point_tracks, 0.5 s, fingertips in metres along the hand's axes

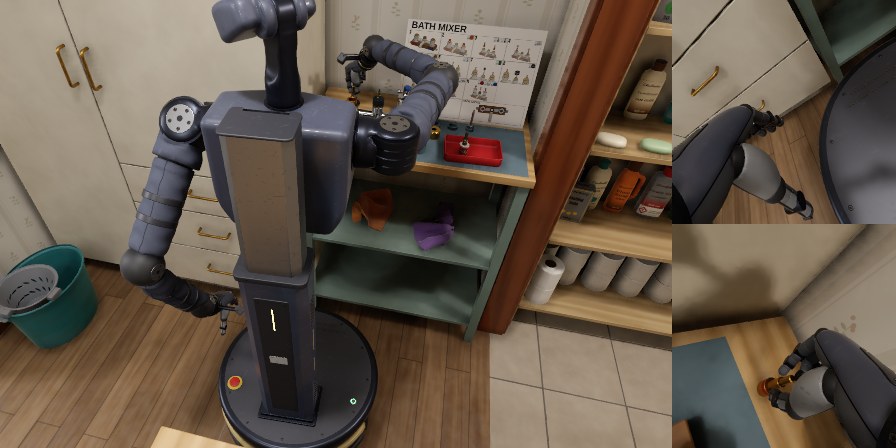R 59 -458 1607, -1 73 69, -41 -63 66, 10, tips 15 30 124, 15 65 125, 6 44 74, -10 40 66, -21 39 59. L -351 304 1519, -1 73 68, -16 67 -72, 96, tips 15 12 123, 21 -106 124, 4 -106 125, -13 -107 122, -28 -104 102. Base. Camera 1673, 1 -73 -68
0: (353.4, 57.6, 1.524)
1: (353.8, 93.1, 1.597)
2: (350.1, 89.3, 1.616)
3 thumb: (0.015, 0.030, 0.124)
4 index: (0.015, 0.065, 0.125)
5 middle: (0.006, 0.044, 0.074)
6 ring: (-0.010, 0.040, 0.066)
7 little: (-0.021, 0.039, 0.059)
10: (222.5, 292.5, 1.437)
11: (222.2, 330.3, 1.477)
12: (233.6, 301.4, 1.561)
13 thumb: (0.015, 0.012, 0.123)
14 index: (0.021, -0.106, 0.124)
15 middle: (0.004, -0.106, 0.125)
16 ring: (-0.013, -0.107, 0.122)
17 little: (-0.028, -0.104, 0.102)
base: (0.000, 0.000, 0.000)

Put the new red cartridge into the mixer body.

0: (353.3, 57.5, 1.524)
1: (353.2, 92.4, 1.600)
2: (350.7, 89.9, 1.613)
3 thumb: (0.015, 0.038, 0.125)
4 index: (0.016, 0.057, 0.125)
7 little: (-0.021, 0.039, 0.058)
